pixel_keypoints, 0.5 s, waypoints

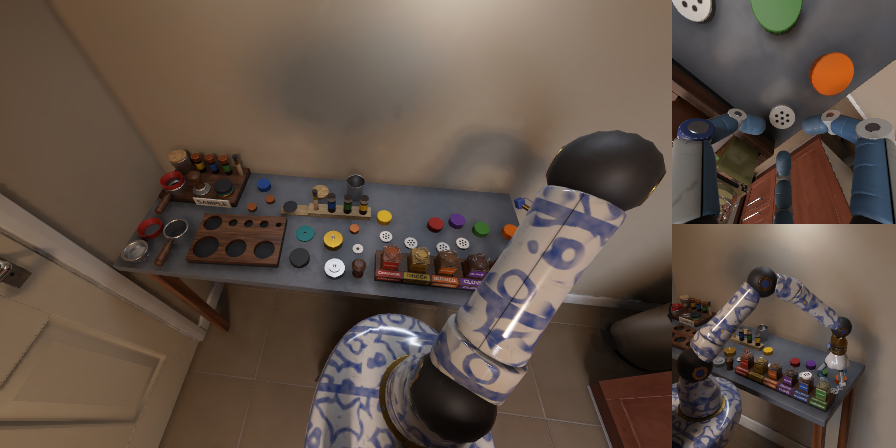R 529 69 751, -1 58 81, 99 -13 10, 45, tips 0 -30 133, 26 15 133, -26 15 133. Base. Camera 1519, 0 -58 -81

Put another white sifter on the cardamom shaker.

R714501513675541512698535512t500500500i500500500m499500500
